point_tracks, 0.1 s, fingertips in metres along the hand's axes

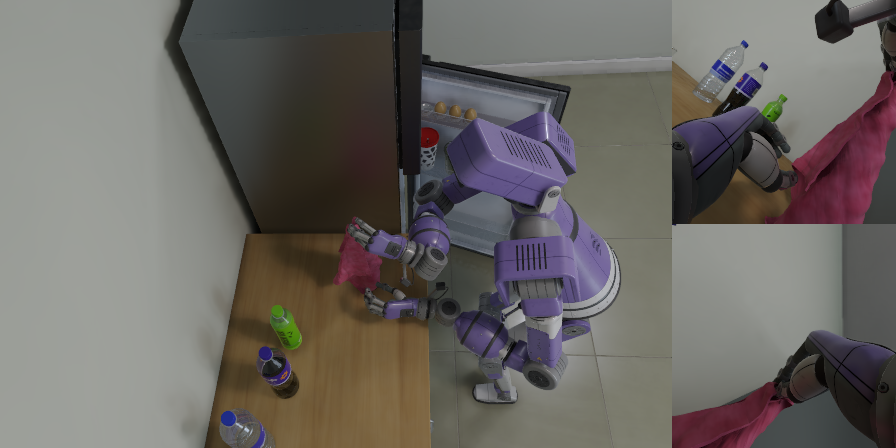R 47 15 1437, -71 -49 50, -54 -6 -84, 0, tips 15 39 125, 21 51 126, 9 53 127, -13 47 122. L 113 192 1598, -66 -47 58, 75 -41 52, 28, tips 15 -25 124, 21 -68 125, 4 -69 125, -13 -69 121. Camera 2410, -12 -55 -83
0: (387.2, 252.3, 1.377)
1: (354.7, 228.9, 1.445)
2: (350.8, 228.6, 1.428)
3 thumb: (0.015, 0.039, 0.125)
4 index: (0.021, 0.051, 0.126)
5 middle: (0.009, 0.053, 0.127)
6 ring: (-0.013, 0.047, 0.122)
10: (403.0, 311.2, 1.528)
11: (378.9, 284.3, 1.610)
12: (367.3, 292.0, 1.585)
13 thumb: (0.015, -0.025, 0.124)
14 index: (0.021, -0.068, 0.125)
15 middle: (0.004, -0.069, 0.125)
16 ring: (-0.013, -0.069, 0.121)

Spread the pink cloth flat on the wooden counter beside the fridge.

0: (387.1, 252.3, 1.377)
1: (354.7, 228.9, 1.445)
2: (350.8, 228.6, 1.428)
3 thumb: (0.021, 0.084, 0.099)
4 index: (0.018, 0.024, 0.111)
5 middle: (0.005, 0.039, 0.118)
10: (402.9, 311.2, 1.528)
11: (378.8, 284.3, 1.610)
12: (367.3, 291.9, 1.586)
15 middle: (0.004, -0.068, 0.125)
